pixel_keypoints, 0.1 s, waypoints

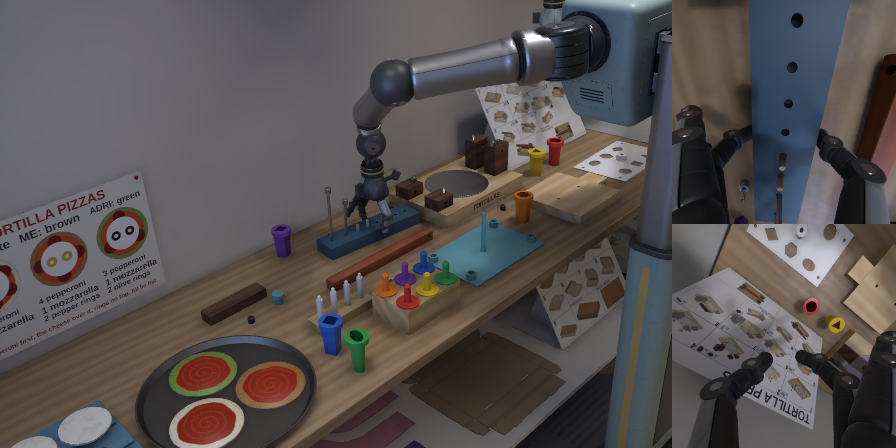R 652 -512 2188, 8 88 47, -15 48 -87, 25, tips 0 -22 144, 23 101 131, 0 21 146, -23 98 133. L 103 -1 1938, 6 87 48, 58 36 -73, 64, tips 0 43 145, 23 -93 137, 0 -39 146, -23 -91 139. Base. Camera 949, -8 -88 -47

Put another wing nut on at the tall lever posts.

R714189500710245502713252498t500500500i500503498m500500500r500505495 L527444490537512493521498488t500479496i500505503m500532492r500502501 B499501500
